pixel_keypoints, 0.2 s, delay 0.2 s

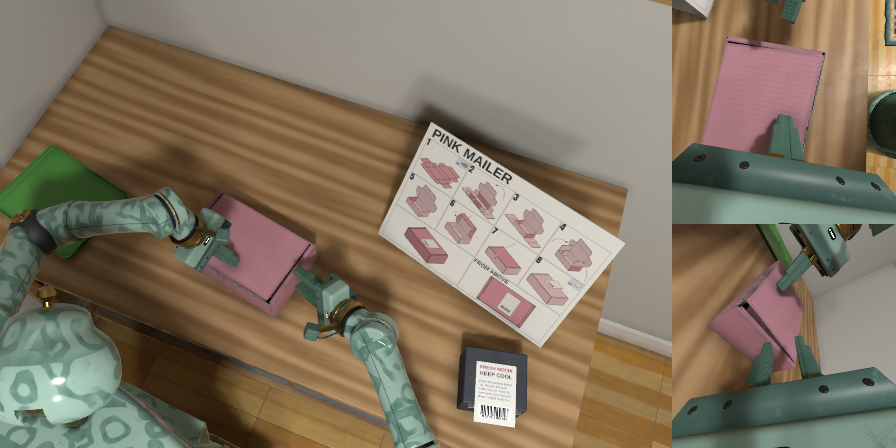R -68 111 1244, -66 -45 61, -5 -78 -62, 31. L -211 73 1277, 46 45 77, -50 85 -19, 0. Base. Camera 2100, 0 -45 -89

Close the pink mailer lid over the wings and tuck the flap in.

R505630501 L362517513394563511399551512 B500500500
